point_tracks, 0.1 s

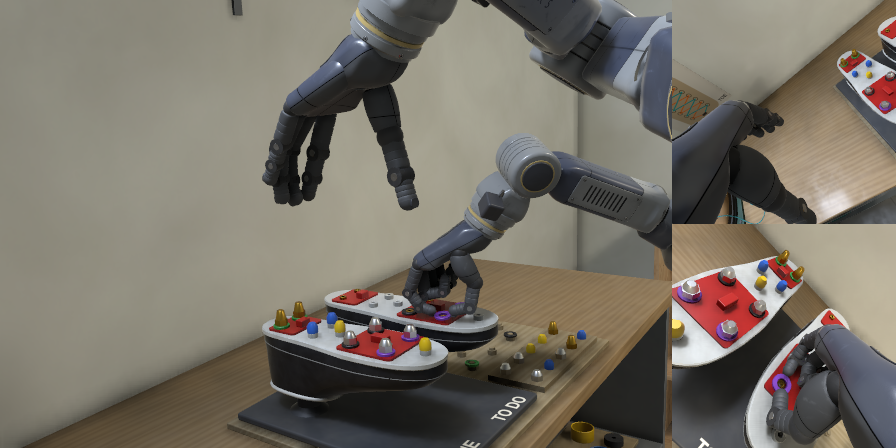R 146 129 970, 5 98 17, -92 -2 39, 9, tips 18 30 107, 18 62 109, 7 44 67, -10 41 59, -21 40 54. L 14 -28 626, 7 98 20, 77 8 -64, 96, tips 15 12 123, 21 -106 124, 4 -106 125, -13 -107 122, -28 -104 102. Base. Camera 482, -6 -98 -20
0: (439.0, 231.0, 0.950)
1: (451.8, 317.5, 0.964)
2: (431.4, 316.1, 0.975)
3: (0.018, 0.030, 0.107)
4: (0.018, 0.062, 0.109)
5: (0.007, 0.044, 0.067)
6: (-0.010, 0.041, 0.059)
7: (-0.021, 0.040, 0.054)
10: (342.4, 52.9, 0.602)
11: (405.3, 195.1, 0.590)
12: (302.8, 188.4, 0.663)
13: (0.015, 0.012, 0.123)
14: (0.021, -0.106, 0.124)
15: (0.004, -0.106, 0.125)
16: (-0.013, -0.107, 0.122)
17: (-0.028, -0.104, 0.102)
base: (0.000, 0.000, 0.000)

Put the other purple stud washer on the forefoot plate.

0: (438.7, 232.4, 0.949)
1: (448.4, 318.8, 0.966)
2: (434.2, 317.8, 0.973)
3: (0.018, 0.031, 0.105)
4: (0.019, 0.058, 0.107)
5: (0.007, 0.045, 0.066)
6: (-0.010, 0.041, 0.060)
7: (-0.021, 0.040, 0.055)
10: (342.3, 53.0, 0.602)
11: (405.1, 195.3, 0.589)
12: (302.6, 188.5, 0.663)
